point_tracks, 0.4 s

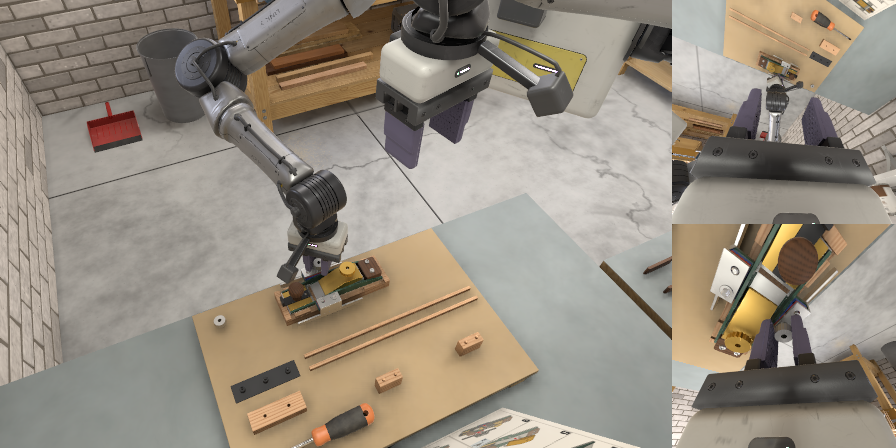R -32 71 889, -1 64 77, -96 -23 18, 20. L 89 -88 476, 0 65 76, -79 47 -40, 52. Base. Camera 808, 0 -65 -76
0: (316.3, 219.5, 0.797)
1: (328.1, 263.6, 0.885)
2: (307.8, 258.4, 0.893)
10: (445.0, 18.1, 0.385)
11: (397.3, 149.8, 0.462)
12: (448.7, 121.6, 0.491)
base: (0.000, 0.000, 0.000)

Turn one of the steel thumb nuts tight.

0: (316.1, 219.8, 0.797)
1: (320.1, 267.6, 0.880)
2: (315.9, 255.6, 0.897)
10: (445.1, 18.1, 0.385)
11: (397.4, 149.9, 0.462)
12: (448.8, 121.6, 0.490)
